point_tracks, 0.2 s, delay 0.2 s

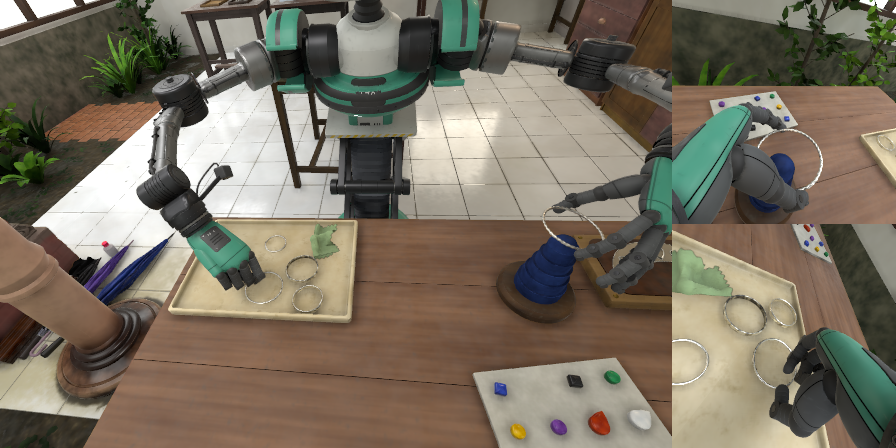R -176 106 610, 8 71 70, 81 36 -46, 6, tips 17 32 106, 18 62 107, 6 43 74, -10 40 66, -22 39 60. L 348 7 451, -69 41 59, 13 -74 66, 96, tips 15 -2 125, 21 -95 126, 4 -131 118, -16 -134 108, -31 -106 102. Base. Camera 515, -9 -71 -70
0: (225.9, 235.3, 0.525)
1: (241.5, 273.6, 0.616)
2: (250.4, 279.4, 0.604)
3: (0.017, 0.032, 0.106)
4: (0.018, 0.062, 0.107)
5: (0.006, 0.043, 0.074)
6: (-0.010, 0.040, 0.066)
7: (-0.022, 0.039, 0.060)
10: (685.4, 188.5, 0.380)
11: (559.2, 200.2, 0.489)
12: (589.9, 260.3, 0.413)
13: (0.015, -0.002, 0.125)
14: (0.021, -0.095, 0.126)
15: (0.004, -0.131, 0.118)
16: (-0.016, -0.134, 0.108)
17: (-0.031, -0.106, 0.102)
base: (0.000, 0.000, 0.000)

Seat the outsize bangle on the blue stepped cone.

0: (226.5, 235.8, 0.527)
1: (242.1, 273.9, 0.618)
2: (250.8, 279.6, 0.606)
3: (0.017, 0.032, 0.107)
5: (0.006, 0.043, 0.075)
6: (-0.010, 0.041, 0.066)
10: (675.3, 200.0, 0.393)
11: (556.1, 212.1, 0.497)
12: (581.4, 264.4, 0.430)
13: (0.016, -0.010, 0.125)
14: (0.021, -0.088, 0.127)
17: (-0.031, -0.108, 0.100)
